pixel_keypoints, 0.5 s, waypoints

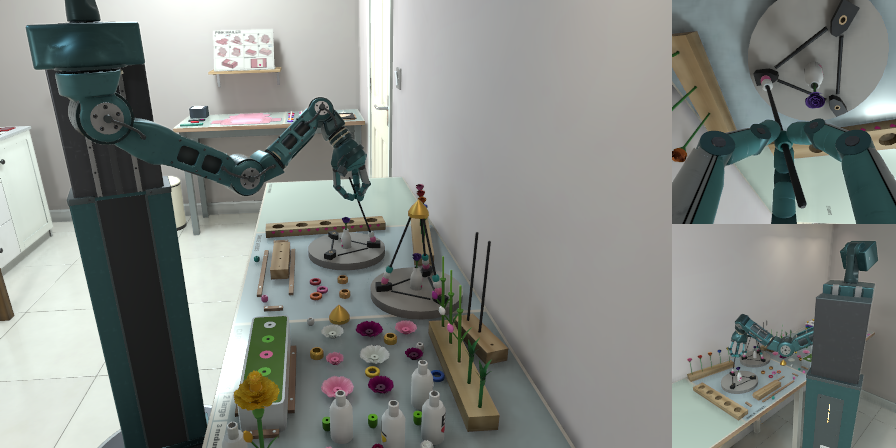R 54 -81 1412, 19 83 52, -75 -22 62, 11, tips 0 -13 154, 10 6 151, -14 8 154. Base. Camera 620, -3 -93 -36

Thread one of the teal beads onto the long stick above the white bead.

R528431504530486516523482510t500505498i502501503m504498498 B500500500
